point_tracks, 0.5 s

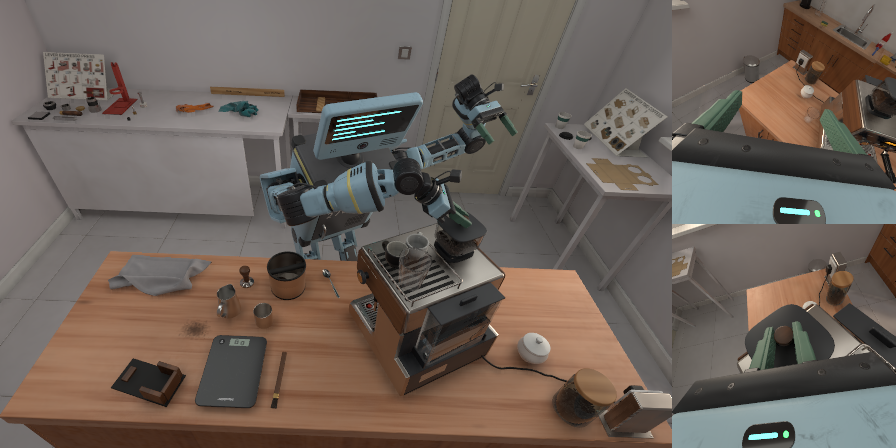R 341 -13 985, 79 50 35, -6 64 -76, 24. L 555 -295 1241, 46 85 -24, -84 33 -43, 110. Base. Camera 1075, 3 -75 -66
0: (431.9, 194.3, 0.942)
1: (461.7, 212.9, 1.002)
2: (465.1, 223.5, 0.968)
10: (480.7, 107.0, 1.271)
11: (487.7, 139.4, 1.214)
12: (513.0, 130.5, 1.269)
base: (0.000, 0.000, 0.000)

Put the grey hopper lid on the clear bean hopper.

0: (431.5, 195.1, 0.947)
1: (462.6, 216.6, 0.995)
2: (464.0, 221.3, 0.980)
